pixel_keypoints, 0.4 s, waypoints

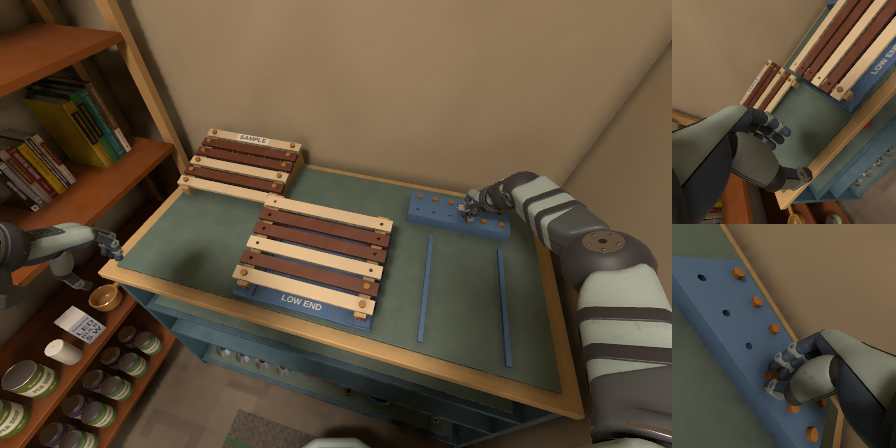R 366 -23 835, 1 66 75, 10 -75 65, 9, tips 13 26 104, 20 48 106, 5 47 106, -8 34 55. L -379 72 485, 1 65 76, -34 71 -61, 45, tips 13 -11 104, 18 -68 105, 3 -68 106, -11 -68 102. Base. Head 0 49. Camera 670, 0 -66 -75

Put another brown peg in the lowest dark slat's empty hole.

R647432488632486492631479485t501513496i499493497m500494497r500500497 L211492500248592497282540503t500500500i500500500m500500500r500500500 B500500500 E500499
